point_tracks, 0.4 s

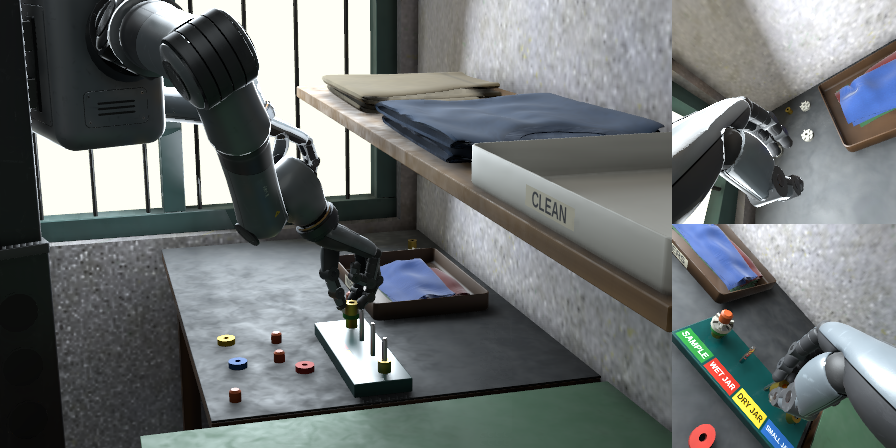R 20 115 1583, 2 97 25, 87 -14 47, 9, tips 17 34 123, 24 57 124, 6 62 125, -13 42 57. L -82 -92 2091, 5 96 27, -89 17 -41, 35, tips 17 -21 124, 26 -72 125, 6 -73 124, -15 -73 121. Base. Camera 633, -1 -97 -26
0: (346.9, 222.4, 1.552)
1: (340.1, 299.3, 1.576)
2: (356.1, 296.0, 1.589)
3: (0.017, 0.034, 0.123)
4: (0.024, 0.057, 0.124)
5: (0.006, 0.062, 0.125)
6: (-0.013, 0.042, 0.057)
10: (290.9, 119.5, 2.058)
11: (282.3, 179.7, 2.079)
12: (307.1, 175.6, 2.102)
13: (0.017, -0.021, 0.124)
14: (0.026, -0.072, 0.125)
15: (0.006, -0.073, 0.124)
16: (-0.015, -0.073, 0.121)
base: (0.000, 0.000, 0.000)

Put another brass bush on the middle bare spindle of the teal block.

0: (366.4, 219.7, 1.562)
1: (361.9, 295.6, 1.587)
2: (372.9, 293.4, 1.597)
3: (0.018, 0.047, 0.119)
4: (0.025, 0.054, 0.123)
5: (0.006, 0.052, 0.121)
10: (290.9, 119.5, 2.059)
11: (282.4, 179.7, 2.080)
12: (307.0, 175.7, 2.103)
15: (0.006, -0.072, 0.124)
